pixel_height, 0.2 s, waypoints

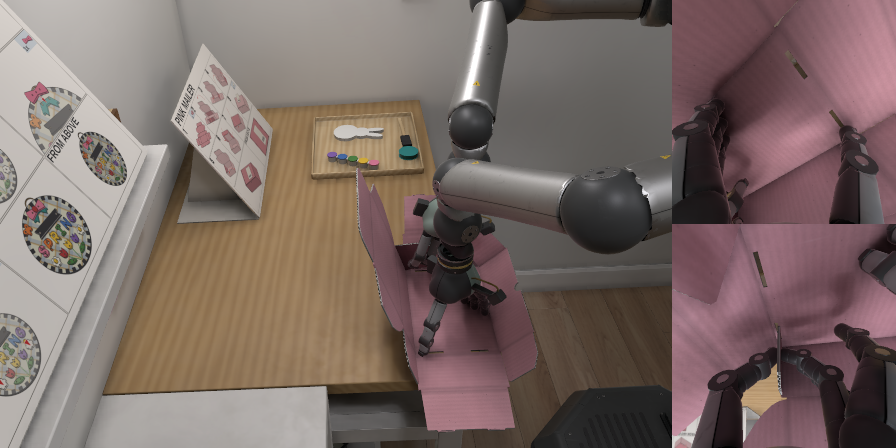R 125 840 996, -30 95 10, -12 7 -99, 0, tips 0 -13 142, 23 64 147, 0 1 142, -23 21 147. L 157 873 841, 0 100 1, -71 1 -70, 126, tips 0 76 145, 23 -74 146, 0 -74 146, -23 -74 147. Base. Camera 890, -4 60 80, 100 6 0

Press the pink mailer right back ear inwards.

R425260038509503502500t500521488i500500500m500478486r500500500 L449330001499499500491t500494502i500510503m500506502r500503502 B500500500
